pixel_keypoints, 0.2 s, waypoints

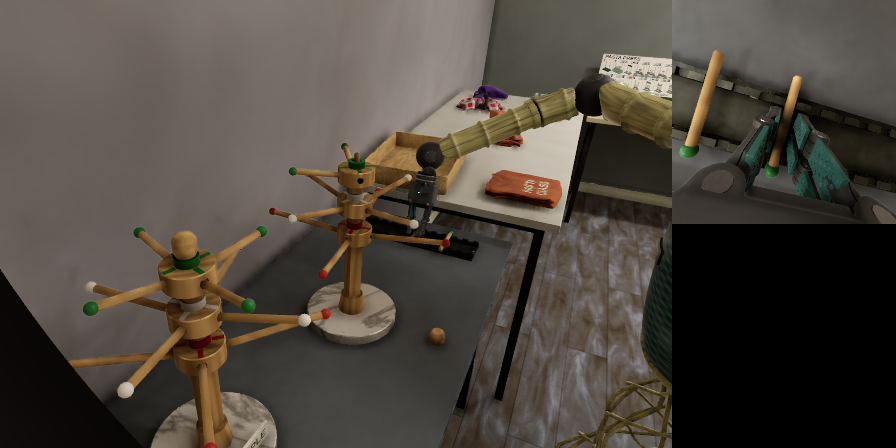R 253 15 1509, -15 97 20, -89 -22 40, 20. Camera 756, 2 -88 -47

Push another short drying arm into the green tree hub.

R586451500585509500573504500
